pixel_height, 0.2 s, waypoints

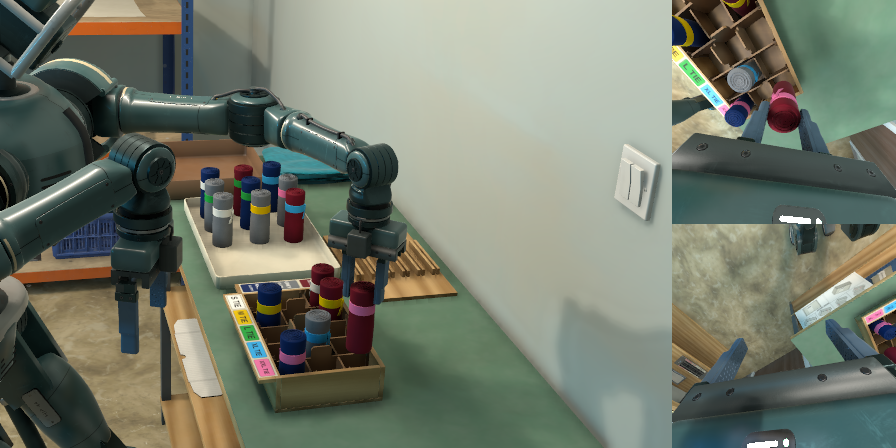R -202 640 1136, 0 100 0, 12 0 99, 110. L 87 737 1432, 1 100 0, 92 -1 -40, 41. Base. Camera 921, 2 40 92, 100 -6 0

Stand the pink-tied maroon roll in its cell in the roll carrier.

R144318281 L363295175500500500492 B500500500
